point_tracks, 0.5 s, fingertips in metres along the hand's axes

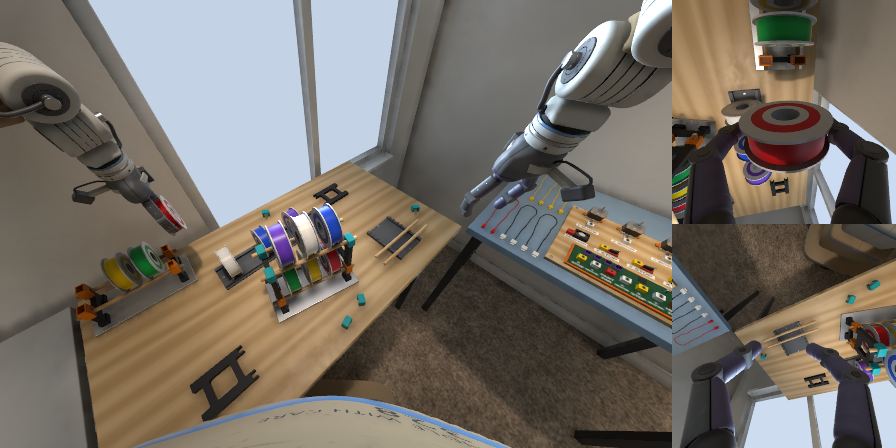R 283 -33 425, 1 53 85, -97 22 -13, 52, tips 0 -34 146, 0 34 147. L -417 -21 549, -2 55 84, -66 -64 40, 82, tips 0 52 146, 0 -47 147. Base. Camera 1400, 0 -67 -74
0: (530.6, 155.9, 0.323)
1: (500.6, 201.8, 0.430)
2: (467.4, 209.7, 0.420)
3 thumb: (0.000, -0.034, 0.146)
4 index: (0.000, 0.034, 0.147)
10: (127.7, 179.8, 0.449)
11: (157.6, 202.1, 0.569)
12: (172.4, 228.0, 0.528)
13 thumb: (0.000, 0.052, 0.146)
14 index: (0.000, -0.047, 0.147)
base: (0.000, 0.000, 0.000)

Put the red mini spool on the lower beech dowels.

0: (530.3, 155.9, 0.323)
1: (500.5, 201.7, 0.430)
2: (467.2, 209.7, 0.420)
10: (23.3, 196.9, 0.389)
11: (80.7, 217.0, 0.507)
12: (89.8, 244.7, 0.476)
13 thumb: (0.000, 0.033, 0.145)
14 index: (0.000, -0.018, 0.143)
